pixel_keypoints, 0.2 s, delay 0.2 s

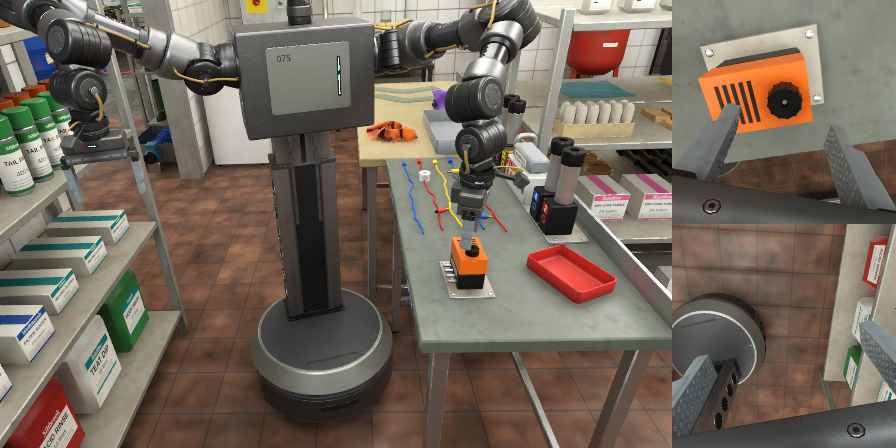R -466 -68 953, 4 86 50, -97 16 -20, 110. L 284 23 980, 4 86 50, -41 47 -78, 66. Base. Camera 660, -4 -86 -50

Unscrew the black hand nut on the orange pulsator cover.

R258367500 L641460514632546521637522505 B500500500
